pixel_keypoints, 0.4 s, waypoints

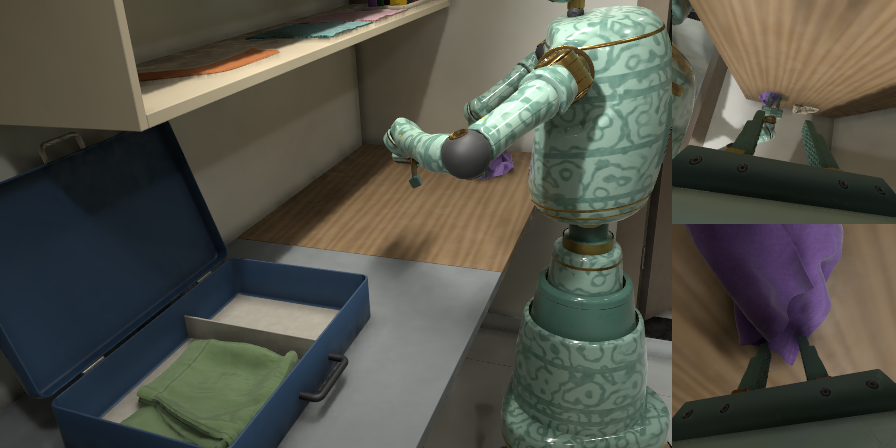R 470 -169 2154, 9 92 39, 73 20 -65, 37. L 234 -154 1678, 38 20 90, -91 -8 40, 50. Base. Camera 748, -9 -92 -39

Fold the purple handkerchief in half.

R640371500633421500648425500 L577388500
